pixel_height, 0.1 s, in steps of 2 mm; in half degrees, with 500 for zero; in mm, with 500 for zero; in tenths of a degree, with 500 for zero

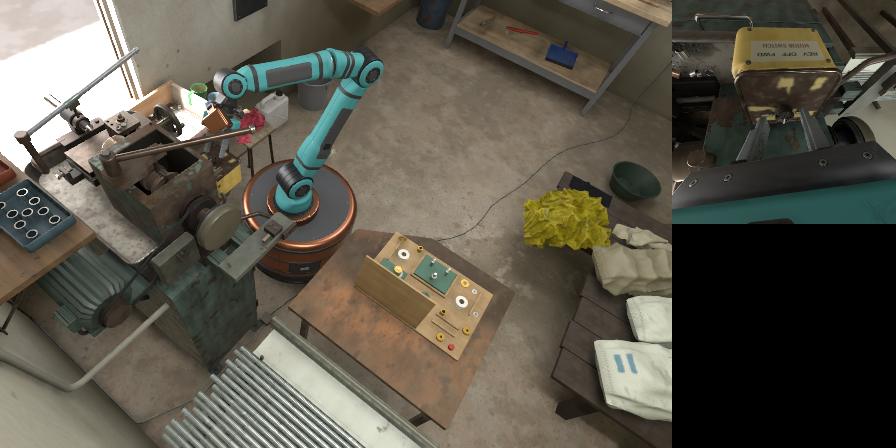R -278 1009 950, -22 81 -55, 93 0 -37, 44. Base. Camera 2077, 10 82 56, 99 -13 0

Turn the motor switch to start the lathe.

R213156525500500500500 B500500500
